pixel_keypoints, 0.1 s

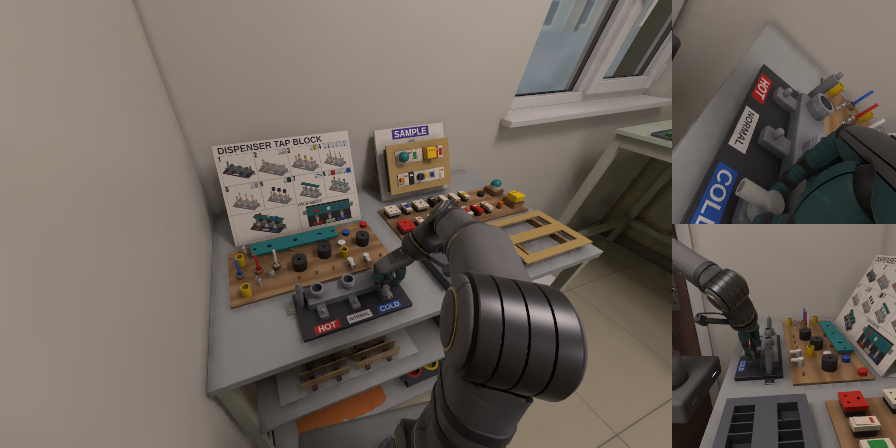R 119 150 604, 0 79 62, -100 3 -5, 7, tips 13 25 105, 13 53 106, 5 37 59. Camera 538, 0 -79 -62

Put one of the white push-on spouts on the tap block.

R556530484556586486542587486t500498500i500502500m500500500
